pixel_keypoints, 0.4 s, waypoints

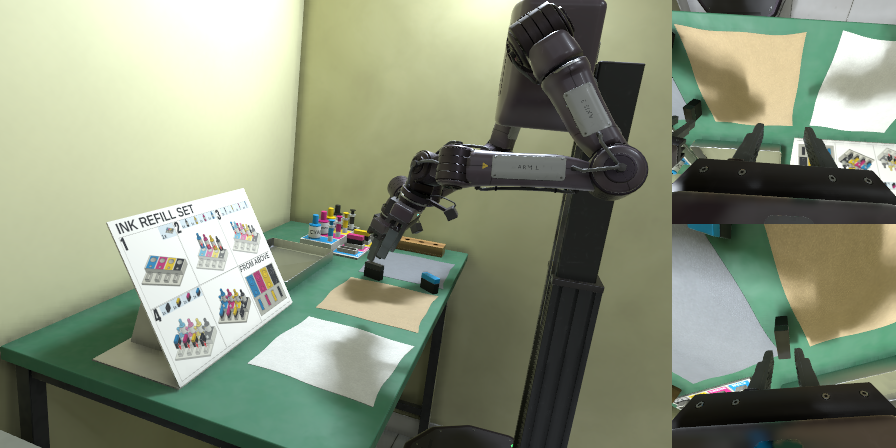R 112 89 1439, -31 85 42, -64 14 -76, 28. L 118 57 1151, -39 85 36, -40 20 -90, 55. Base. Camera 499, 9 -97 -25

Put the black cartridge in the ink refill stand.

R552509507542559507532564507 L573469500 B500500500
